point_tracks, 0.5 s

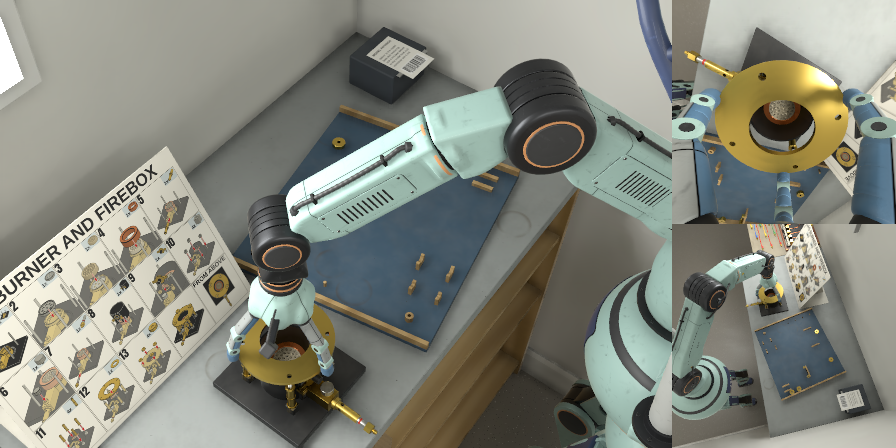R -77 167 1280, -2 62 79, -78 -50 38, 142, tips 0 -82 146, 68 38 147, -68 38 147. Base. Camera 1229, 0 -62 -78
0: (280.7, 290.6, 1.186)
1: (325.5, 366.9, 1.250)
2: (242.8, 306.0, 1.311)
3: (0.000, -0.082, 0.146)
4: (0.068, 0.038, 0.147)
5: (-0.068, 0.038, 0.147)
base: (0.000, 0.000, 0.000)

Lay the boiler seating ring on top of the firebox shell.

0: (281.5, 294.8, 1.194)
1: (322.0, 367.6, 1.261)
2: (247.2, 312.4, 1.316)
3: (0.000, -0.067, 0.150)
4: (0.043, 0.026, 0.151)
5: (-0.043, 0.026, 0.151)
